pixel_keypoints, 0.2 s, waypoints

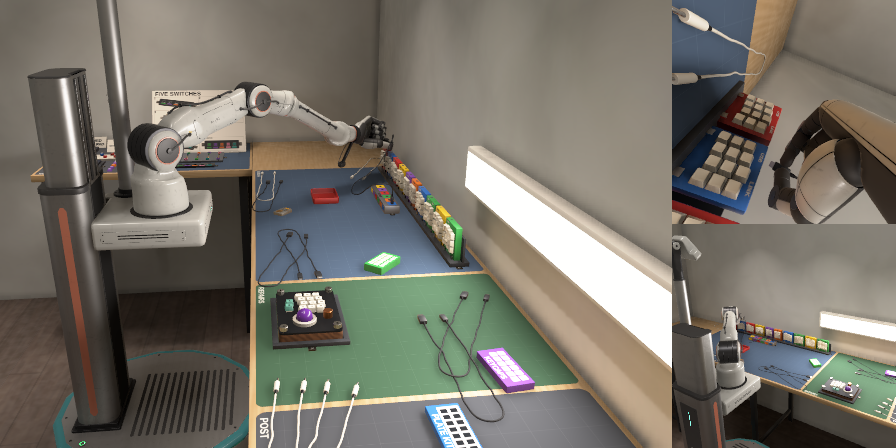R 222 -311 2342, 95 20 24, -14 -42 90, 0, tips 26 54 156, 26 78 156, 9 65 89, -14 61 79, -31 60 72. Base. Camera 659, 1 -94 -35

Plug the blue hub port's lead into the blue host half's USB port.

R524364498553376498552374498t501510494i502493496m500500499r499500499l501500500 B500500500
